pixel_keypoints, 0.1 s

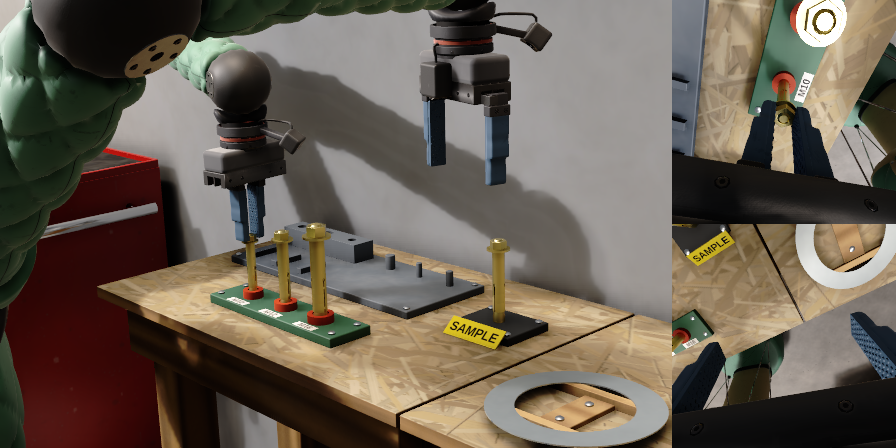R 141 -66 1222, 4 97 26, 44 21 -87, 110. L -121 9 1569, 5 97 25, -71 21 -67, 16. Camera 506, -5 -97 -26

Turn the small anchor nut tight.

R625244500596394500660424500 L407388502406515508420513496
